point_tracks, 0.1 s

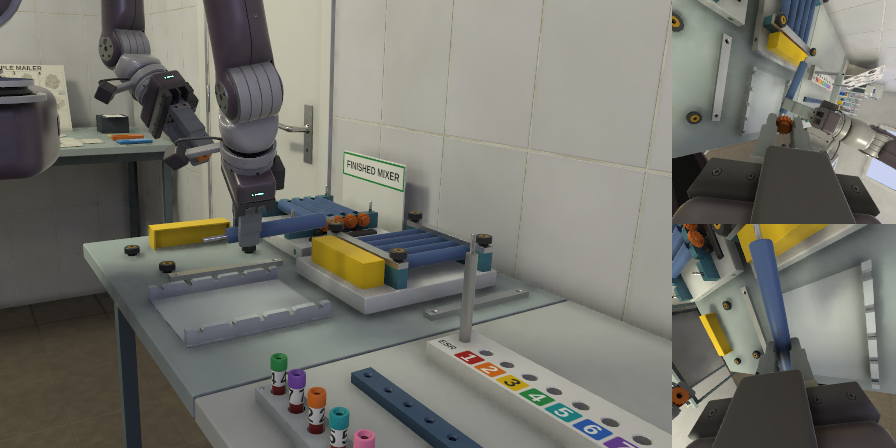R -125 8 864, -12 72 68, 35 67 -65, 21. L -206 -112 938, 60 75 -26, 40 -57 -72, 22. Base. Camera 339, 3 -97 -25
0: (246.9, 161.1, 0.782)
1: (241.7, 219.2, 0.877)
2: (249.0, 239.0, 0.851)
10: (157.4, 93.4, 0.970)
11: (202.5, 139.5, 0.923)
12: (195.8, 157.8, 0.954)
base: (0.000, 0.000, 0.000)

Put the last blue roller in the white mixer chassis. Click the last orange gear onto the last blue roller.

0: (247.1, 161.6, 0.784)
1: (246.2, 215.9, 0.883)
2: (243.8, 226.7, 0.870)
10: (160.6, 97.6, 0.967)
11: (204.4, 148.9, 0.928)
12: (201.1, 157.5, 0.943)
